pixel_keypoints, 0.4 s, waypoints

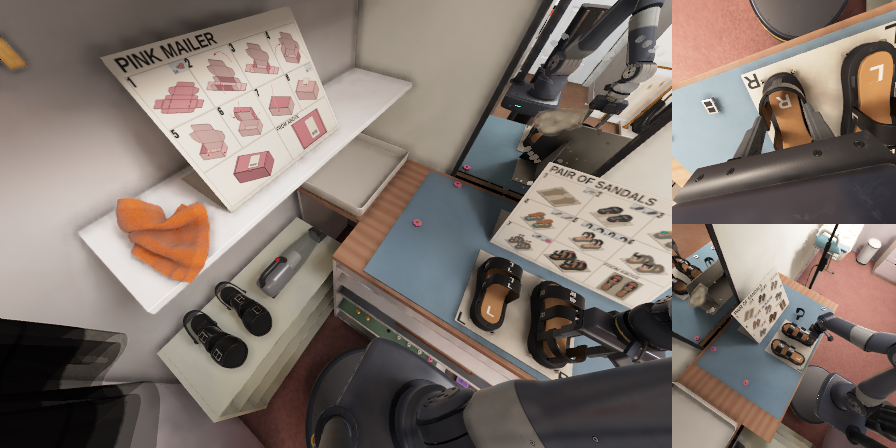R 564 280 528, 0 59 81, -81 -47 35, 55. Base. Camera 707, 0 -59 -80

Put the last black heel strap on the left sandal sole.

R793659486758691489720659489 B500500500
